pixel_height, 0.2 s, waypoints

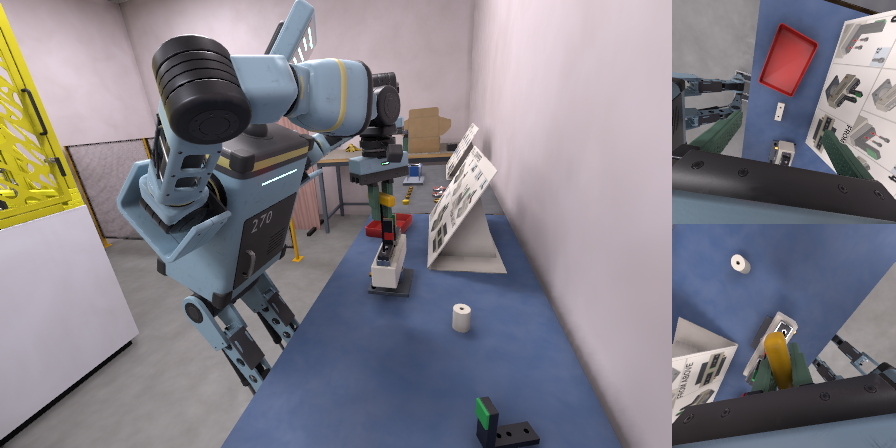R 75 211 602, 1 100 0, -90 0 -43, 17. L 138 159 948, 0 100 -1, 95 0 -32, 110. Base. Camera 430, -4 35 94, 99 10 0

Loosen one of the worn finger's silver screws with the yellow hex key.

R381211220500556500483 L385158272 B500500500
